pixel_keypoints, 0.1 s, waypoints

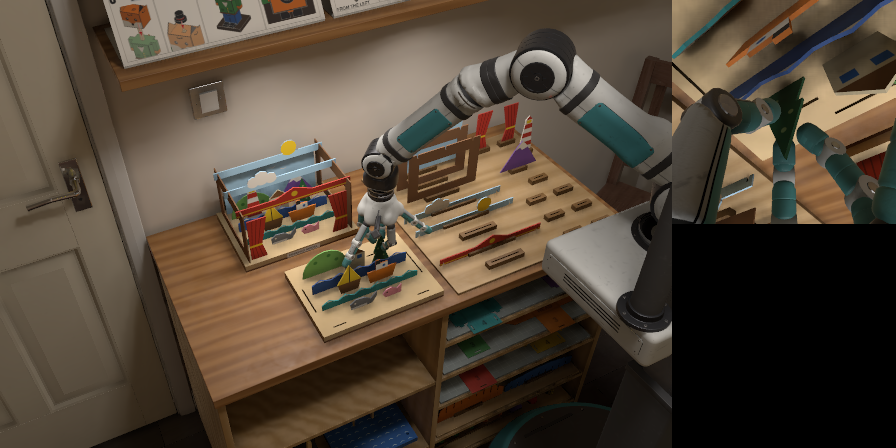R 107 40 1662, 4 72 70, -46 -61 65, 20, tips 0 -18 147, 112 -36 130, 11 14 147, -11 15 147, -111 -36 131. Base. Camera 1213, -3 -75 -66

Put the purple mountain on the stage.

R543450486548516485539498488t500500500i501500499m500500500r500500500l497499497 B500500500
